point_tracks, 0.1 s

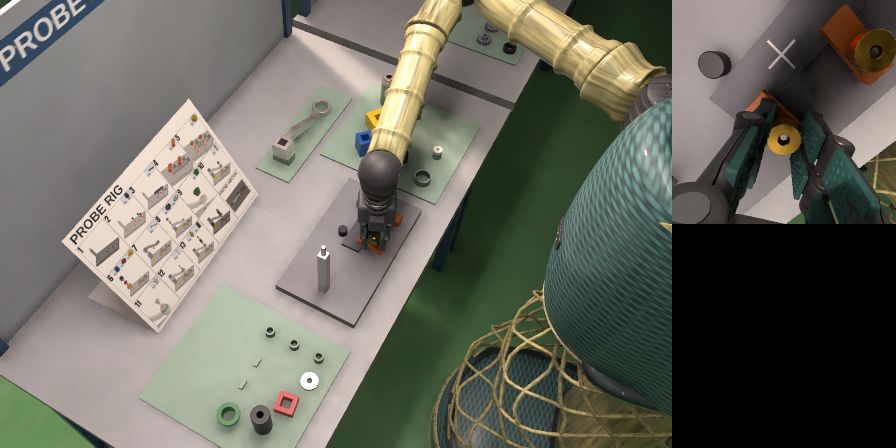R 87 29 1453, 0 56 83, 100 3 -2, 25. Base. Camera 1281, 1 -56 -83
0: (376.0, 204.5, 1.353)
1: (363.4, 235.3, 1.453)
2: (383.1, 235.9, 1.452)
base: (0.000, 0.000, 0.000)

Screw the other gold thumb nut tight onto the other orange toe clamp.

0: (375.7, 204.0, 1.354)
1: (366.8, 232.6, 1.457)
2: (379.8, 238.2, 1.448)
